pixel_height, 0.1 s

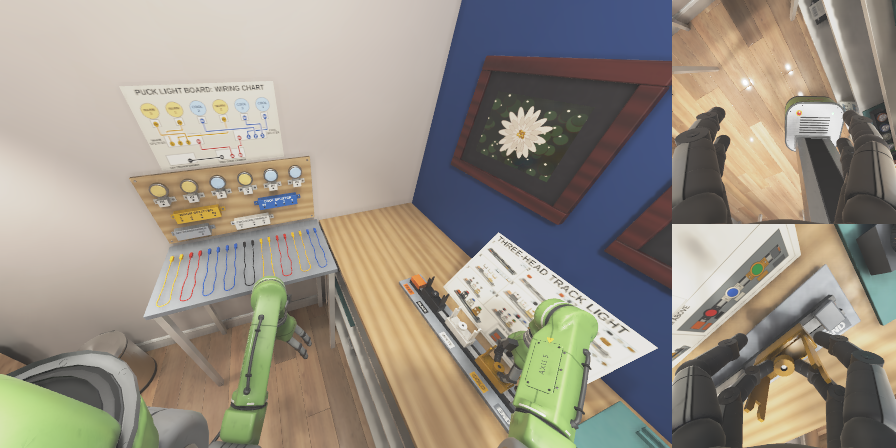R 475 701 240, 0 100 0, -31 0 -95, 74, tips 18 -48 147, 18 41 148, -18 19 148, -18 -19 147. L -161 716 316, 0 100 0, 98 0 -22, 126, tips 18 74 147, 18 -74 147, -18 -74 147, -18 74 147. Base. Camera 794, 0 62 79, 100 0 0

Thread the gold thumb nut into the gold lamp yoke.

R506371092500547499499i500500500m500496499r500504499 L283342078 B500500500
